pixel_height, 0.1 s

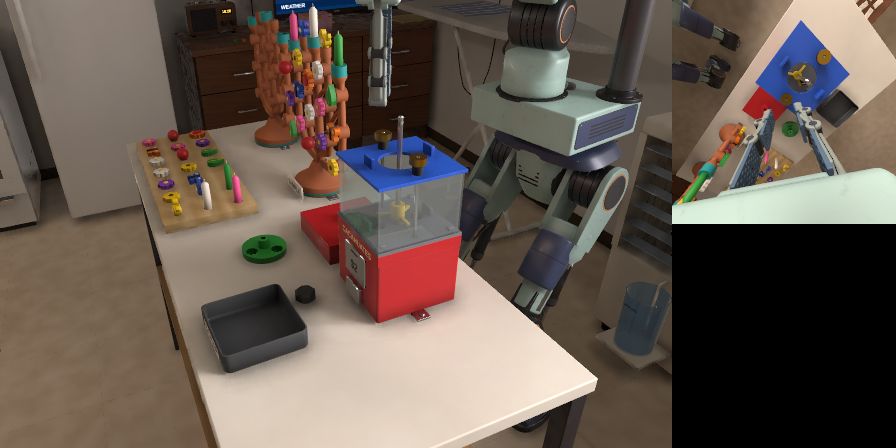R 59 247 822, 0 100 -1, -19 -1 -98, 36. Base. Camera 578, -1 51 86, 100 3 0

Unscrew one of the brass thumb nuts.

R395087341500527499500 B500500500
